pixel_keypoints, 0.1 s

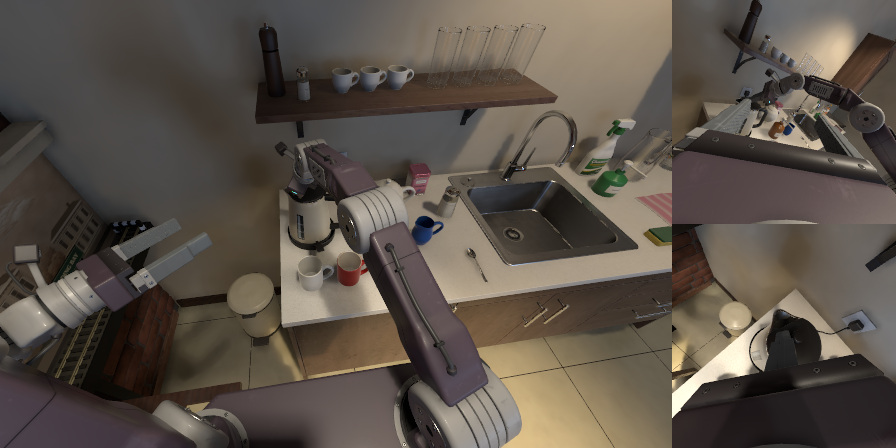R -120 -115 866, -26 14 96, 39 -89 24, 0. L -264 17 488, 61 -52 60, 77 20 -61, 110. Camera 817, 0 -67 -74

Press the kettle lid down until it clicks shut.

R467420463458452462466427474 L276577501368526501335501501
